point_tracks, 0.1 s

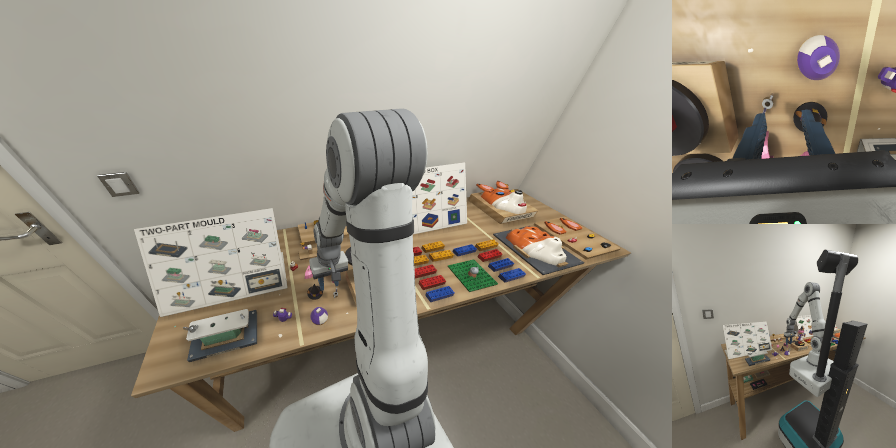R -23 201 751, -1 78 62, -94 20 -27, 40. Base. Camera 715, 0 -78 -63
0: (327.8, 258.4, 0.677)
1: (336.4, 280.6, 0.759)
2: (319.5, 285.4, 0.743)
base: (0.000, 0.000, 0.000)

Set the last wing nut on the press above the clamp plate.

0: (334.1, 263.4, 0.704)
1: (342.3, 284.9, 0.785)
2: (325.6, 288.2, 0.774)
base: (0.000, 0.000, 0.001)
